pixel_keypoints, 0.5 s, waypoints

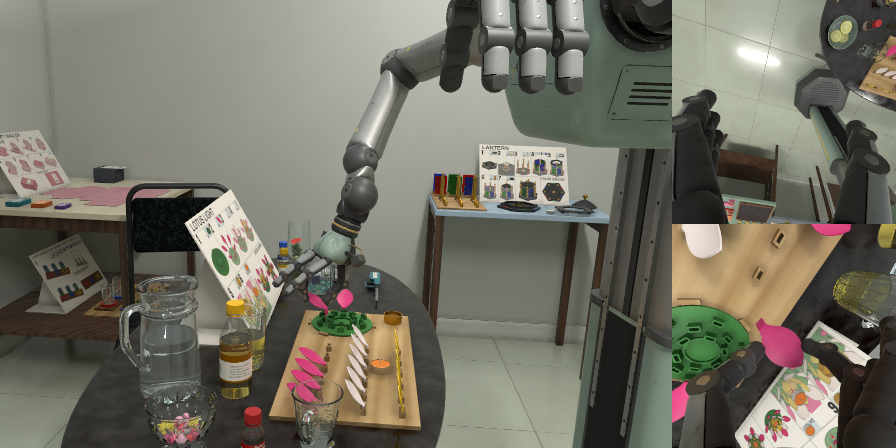R -41 154 1228, -39 92 11, -74 -24 -63, 37, tips 0 -29 145, 23 94 136, 0 25 146, -23 93 136. L 107 -110 413, -3 97 22, -13 -22 97, 126, tips 0 76 145, 23 -74 147, 0 -74 147, -23 -74 147. Base. Camera 530, 3 -97 -22

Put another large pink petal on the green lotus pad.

R500526590487595590472589607t500502499i500500500m500496499r500500500 L662081501 B500501500
